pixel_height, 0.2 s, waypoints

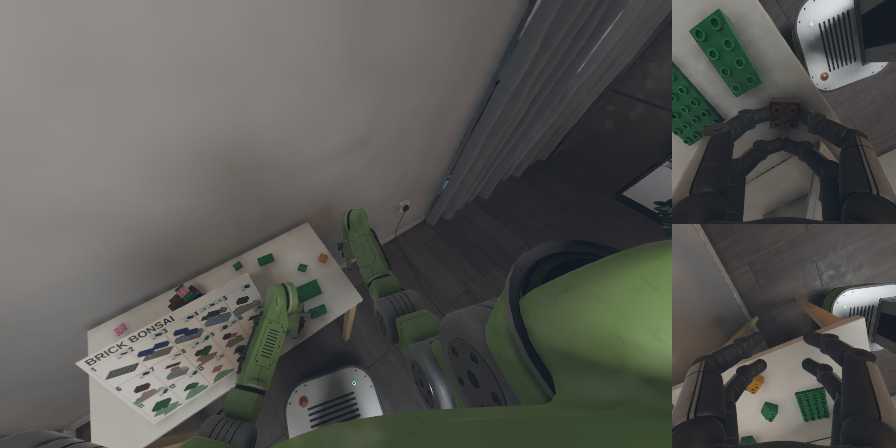R 56 841 439, -1 100 -1, 19 -1 -98, 44, tips 18 -30 147, 18 30 146, -18 30 147, -18 -30 147. L -145 890 220, 0 100 0, -12 0 -99, 25, tips 18 20 146, 18 -20 146, -18 -6 140, -18 4 140. Base. Camera 911, 0 81 59, 100 0 0

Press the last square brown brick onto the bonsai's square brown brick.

R349260070500500500499t500499500i500500500m500500500r500500500 L294322020500500500485t500470485i500542476m500525485r500477486 B500500500
